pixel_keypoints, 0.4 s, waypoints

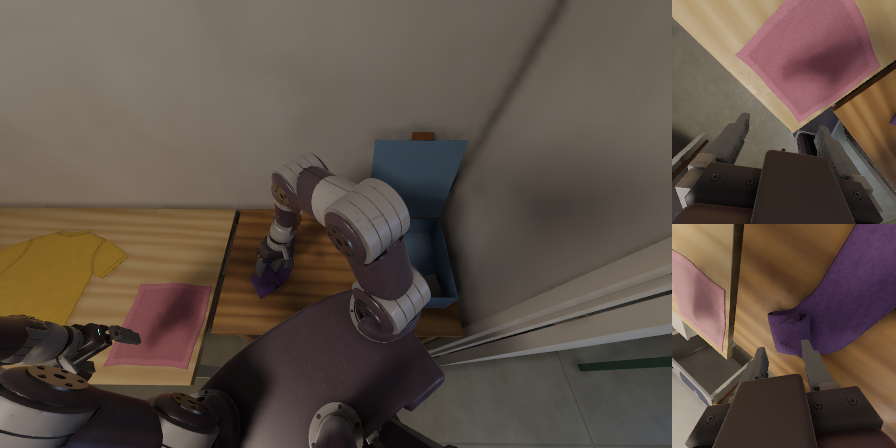R -226 147 844, -41 72 56, 69 -16 70, 48. L -538 309 619, 1 53 85, 80 -52 31, 94. Base. Head -33 58. Camera 872, 0 -53 -85

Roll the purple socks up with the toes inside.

R403553416404587480423568451 L232681501302667500251714501 B500500500
